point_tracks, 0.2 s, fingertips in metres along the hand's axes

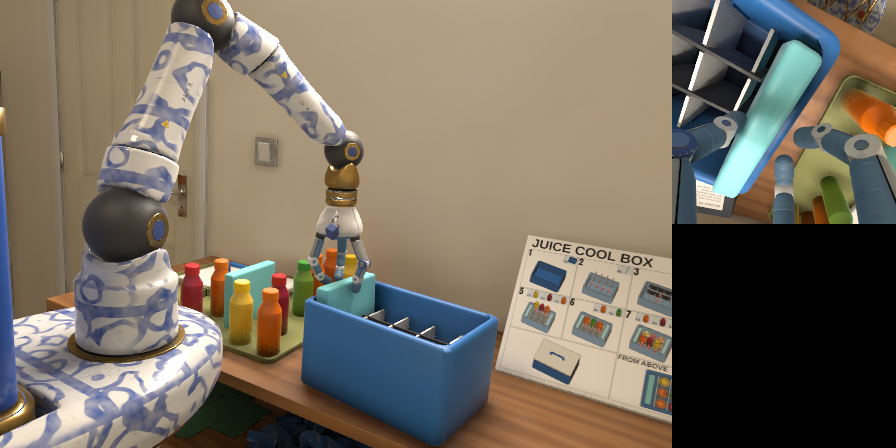R 2 109 1020, -5 98 20, -77 -17 61, 39, tips 0 -45 148, 16 9 143, -16 9 143. Base. Camera 493, 6 -98 -20
0: (339.2, 218.4, 0.996)
1: (347.6, 282.1, 1.002)
2: (324.4, 275.1, 1.038)
3 thumb: (0.000, -0.045, 0.148)
4 index: (0.016, 0.009, 0.143)
5 middle: (-0.016, 0.009, 0.143)
base: (0.000, 0.000, 0.000)

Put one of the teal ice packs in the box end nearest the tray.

0: (338.7, 222.0, 0.998)
1: (349.5, 286.3, 1.000)
2: (321.5, 277.6, 1.044)
3 thumb: (0.000, -0.037, 0.145)
4 index: (0.028, 0.016, 0.146)
5 middle: (-0.028, 0.016, 0.146)
